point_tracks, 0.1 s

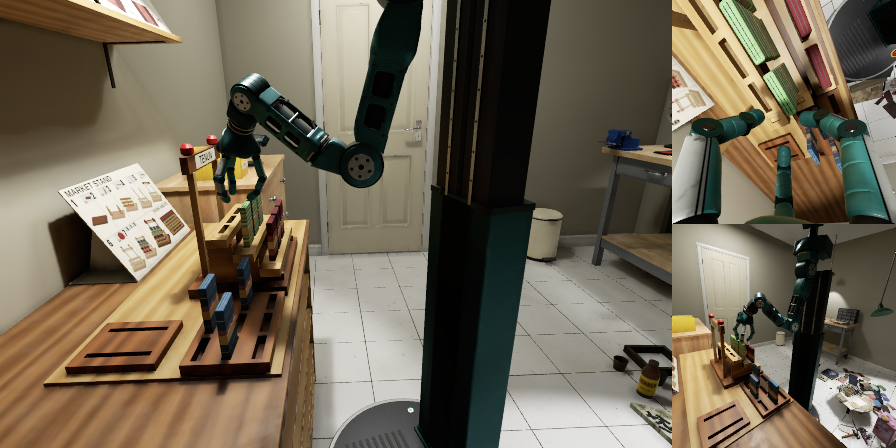R -235 -72 893, -11 93 34, 52 35 -78, 50, tips 0 -35 152, 26 15 152, -30 18 152. Base. Camera 472, -3 -95 -32
0: (237.8, 142.0, 0.852)
1: (232.0, 188.7, 0.920)
2: (241.3, 197.1, 0.866)
3: (0.000, -0.035, 0.152)
4: (0.026, 0.015, 0.152)
5: (-0.030, 0.018, 0.152)
base: (0.000, 0.000, 0.000)

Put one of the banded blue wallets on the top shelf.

0: (237.2, 155.4, 0.812)
1: (228.4, 202.7, 0.878)
2: (237.9, 213.0, 0.824)
3: (0.000, -0.036, 0.152)
5: (-0.030, 0.017, 0.152)
